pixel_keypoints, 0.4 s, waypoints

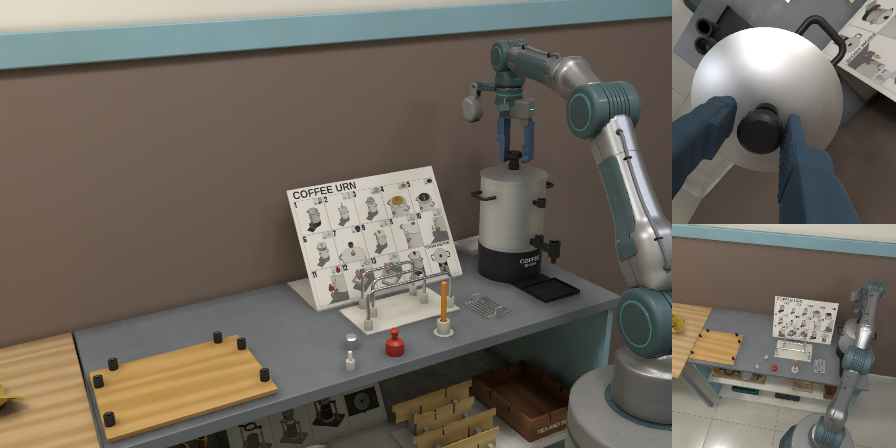R 431 -169 1707, 5 94 33, -77 -18 61, 44. Base. Camera 1550, -4 -94 -33

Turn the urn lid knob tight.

R670329490681399505657402475 B500500500
